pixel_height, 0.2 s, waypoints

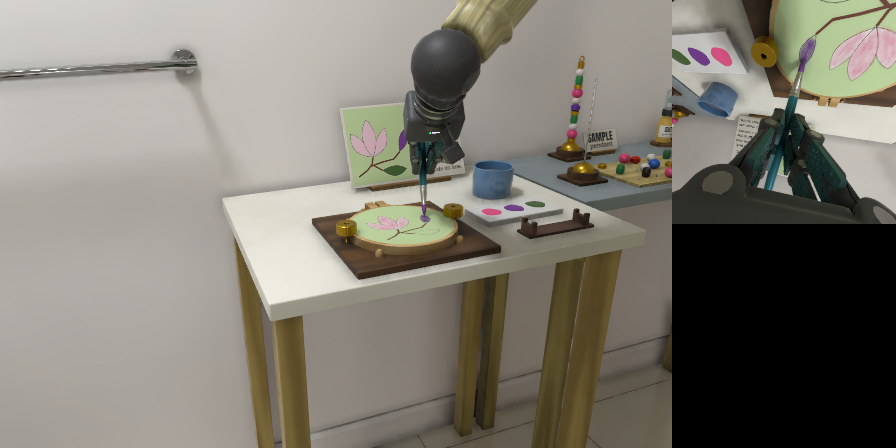R 138 228 862, 1 70 71, -100 0 1, 11. Base. Camera 351, -1 37 93, 100 3 0

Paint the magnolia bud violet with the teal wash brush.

R422158120500500500489 B500500500
